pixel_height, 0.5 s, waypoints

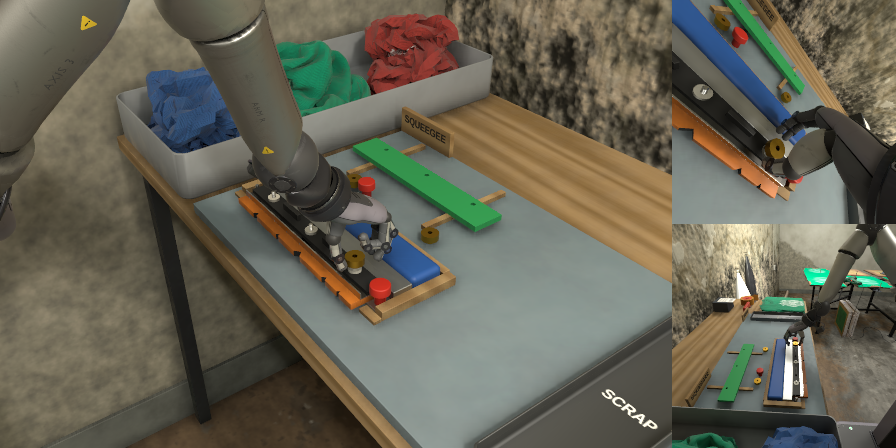R 14 522 686, 0 100 0, 86 0 51, 36, tips 12 15 104, 20 64 105, 5 64 105, -8 34 55. Base. Camera 582, -2 57 82, 100 3 0

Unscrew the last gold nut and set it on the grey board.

R355255062500503500470t501515498i499490498m500490498r500500496 B500500500
